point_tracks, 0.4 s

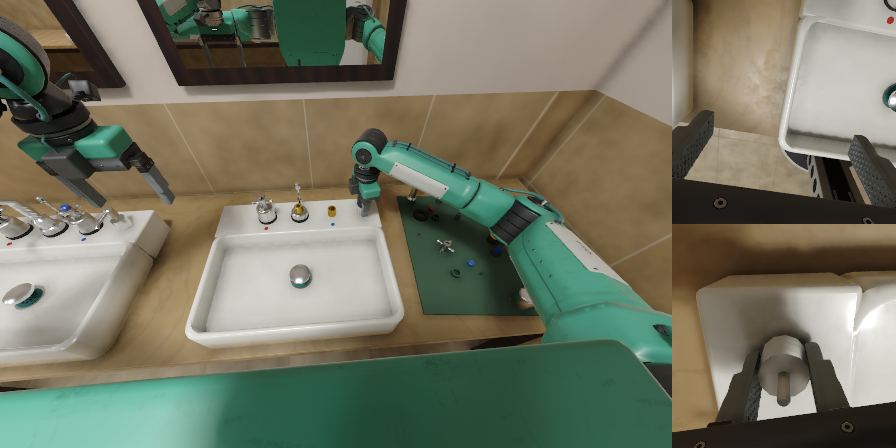R 83 -50 698, 1 64 77, 23 75 -62, 35. L -361 -46 397, -1 64 77, 100 -6 5, 110. Base. Camera 628, 0 -63 -77
0: (365.2, 176.3, 0.606)
1: (358.9, 200.9, 0.715)
2: (364.2, 213.3, 0.681)
10: (69.7, 132.9, 0.305)
11: (169.1, 195.2, 0.400)
12: (92.5, 198.8, 0.394)
base: (0.000, 0.000, 0.000)

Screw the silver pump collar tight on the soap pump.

0: (365.2, 176.3, 0.607)
1: (362.7, 201.3, 0.715)
2: (360.3, 213.0, 0.683)
10: (69.8, 132.9, 0.304)
11: (169.2, 195.3, 0.400)
12: (92.5, 198.8, 0.393)
